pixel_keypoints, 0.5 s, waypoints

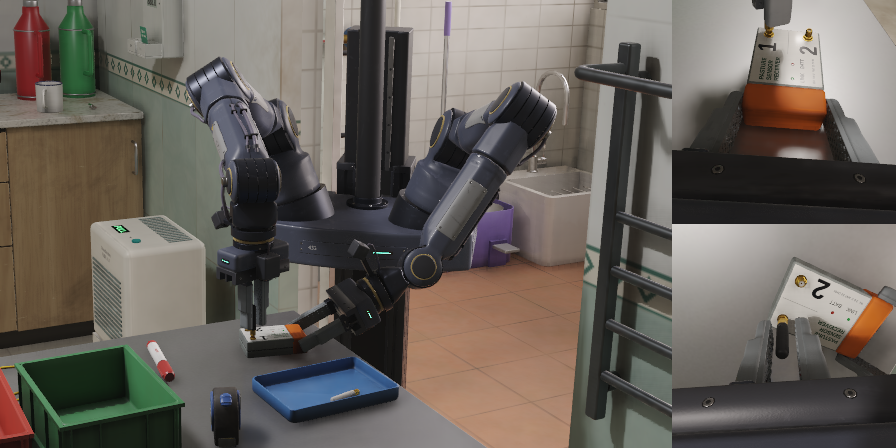R -130 149 1760, -2 96 27, 70 -18 69, 18. L -56 179 1811, -87 48 -14, -29 -27 92, 64. Camera 1504, 2 -96 -27

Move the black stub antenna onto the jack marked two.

R417530500406637510428642489 L528610500459651498471676502
